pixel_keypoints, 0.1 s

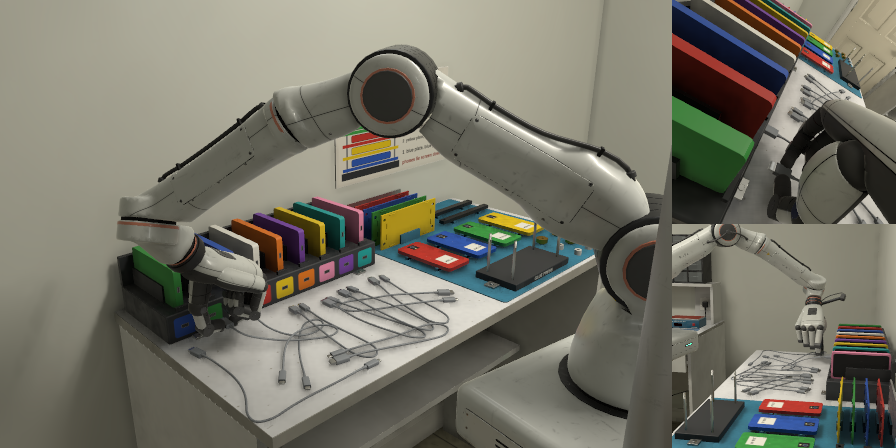R -190 187 1126, -3 91 42, 77 -25 58, 2, tips 24 49 154, 26 81 156, 9 64 89, -15 61 80, -31 60 72. Base. Camera 572, -2 -94 -34

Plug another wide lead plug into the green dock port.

R387568506387657508394652506t502512495i502489494m500500500r500500500l501500500 B500500500
